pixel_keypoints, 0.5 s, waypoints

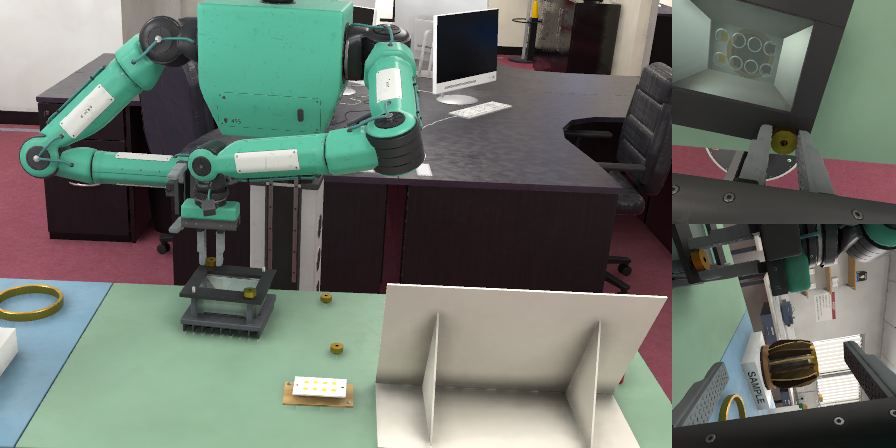R -346 -46 1845, -13 35 -93, 4 -93 -36, 110. L -256 71 1767, -4 94 35, -100 -7 6, 23. Base. Camera 805, 4 -93 -35

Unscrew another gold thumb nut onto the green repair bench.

R355441500339509500338424500 L374468500372552495378547506 B500500500
